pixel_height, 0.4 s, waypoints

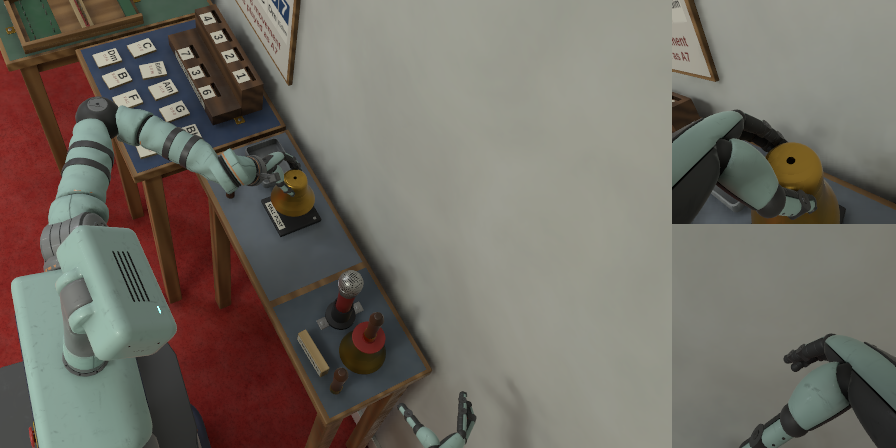R 283 1048 307, -15 31 94, 98 -6 17, 81, tips 13 -10 103, 18 89 104, 3 90 105. L 63 1285 873, 63 77 -11, -17 -1 -99, 50, tips 12 -9 105, 17 -70 105, 3 -72 105. Base. Camera 1416, 11 85 51, 99 -12 0

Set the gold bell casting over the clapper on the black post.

R432403369500500500500 L293181130502500500485t504465491i500521496m501514497
